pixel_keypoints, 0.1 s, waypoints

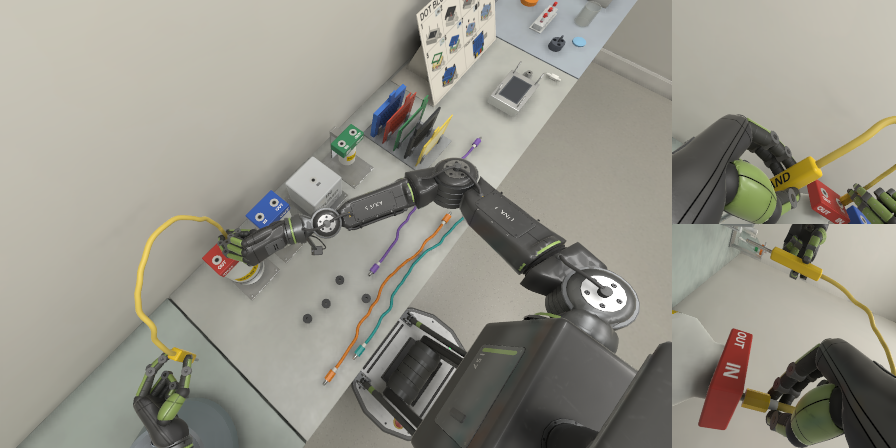R -241 34 667, -92 -25 30, -38 75 -54, 6, tips 15 31 125, 24 53 126, 7 52 126, -10 40 66, -22 39 60. L -301 258 575, 27 -85 45, 96 27 -5, 14, tips 13 -31 124, 23 -60 125, 5 -61 125, -10 -43 56, -22 -42 51. Base. Camera 1670, -2 -34 -94

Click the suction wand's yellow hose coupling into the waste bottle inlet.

R441519522392516501390527505t506543480i495481491m497480487r500500495l501501495 L308808500348701501337696500t503474490i498513495m500512495r500500500l500500500 B500500500
